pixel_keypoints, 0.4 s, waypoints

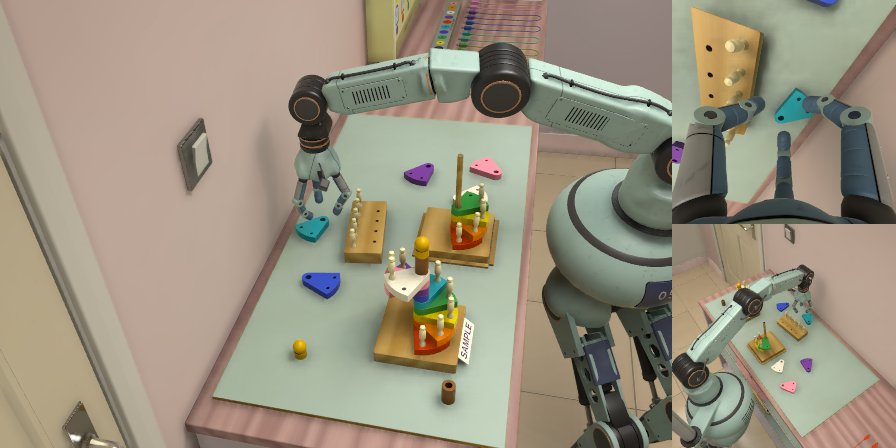R -31 -37 1470, 7 79 61, -94 -15 30, 50, tips 0 -33 147, 29 16 146, -28 16 146. Base. Camera 978, -7 -78 -62

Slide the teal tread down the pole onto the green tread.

R471424523489496523461489521t500500500i500500500m500500500 B499500500
